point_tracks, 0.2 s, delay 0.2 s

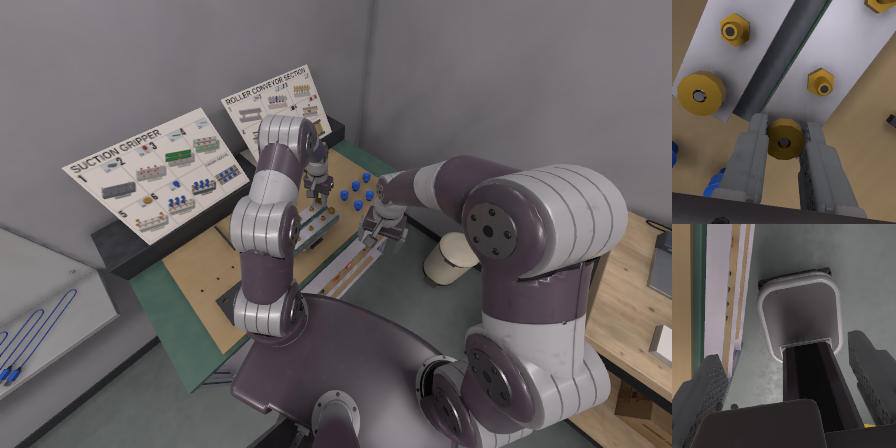R 123 51 650, 0 56 83, 92 32 -21, 94. L -61 -90 863, 0 56 83, -92 -33 22, 26. Base. Camera 1631, 0 -55 -83
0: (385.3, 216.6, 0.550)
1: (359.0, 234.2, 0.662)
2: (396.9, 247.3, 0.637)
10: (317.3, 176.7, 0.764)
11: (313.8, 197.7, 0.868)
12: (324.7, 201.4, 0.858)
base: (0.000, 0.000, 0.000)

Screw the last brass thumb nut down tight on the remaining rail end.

0: (385.2, 216.6, 0.550)
1: (358.9, 234.1, 0.662)
2: (396.8, 247.2, 0.638)
10: (317.1, 177.0, 0.765)
11: (318.6, 197.8, 0.870)
12: (319.8, 201.7, 0.859)
